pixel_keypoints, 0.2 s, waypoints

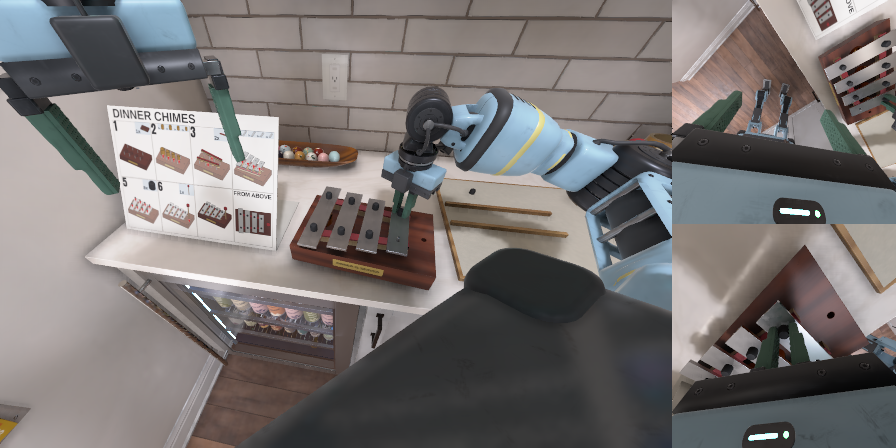R 151 -33 516, 0 71 71, 70 50 -50, 15. L -166 -64 233, 0 71 71, 86 -36 36, 110. Base. Camera 438, 0 -71 -71

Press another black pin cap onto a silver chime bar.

R577408500555470507574485493 L251164500 B500500500
